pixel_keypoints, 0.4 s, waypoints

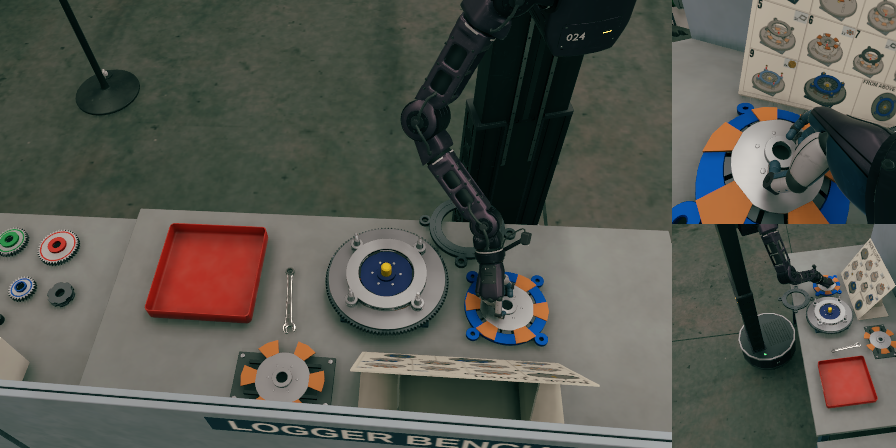R 385 183 1435, 48 63 61, -36 78 -52, 22, tips 17 16 92, 13 65 92, 5 38 53, -9 36 47, -18 35 42. Base. Camera 2170, -7 -58 -81

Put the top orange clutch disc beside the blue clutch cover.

R651574501671606502667634500t500496500i500503500m500500500r500499500l500500500 B500500500
